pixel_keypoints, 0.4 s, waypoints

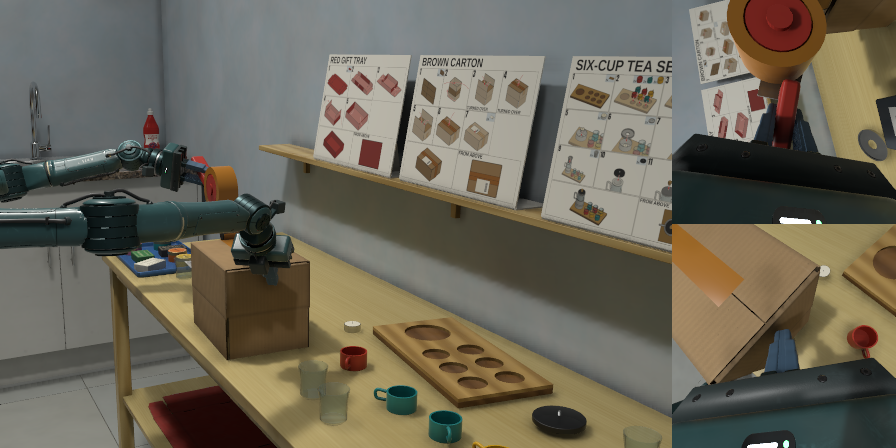R -130 110 1577, 13 62 78, 98 5 -20, 0. L -316 -118 1947, 96 26 -5, -19 82 54, 22. Base. Camera 616, 1 -98 -21

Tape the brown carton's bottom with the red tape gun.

R424527500431579500441580500 L327422514371444510372433516 B500500500
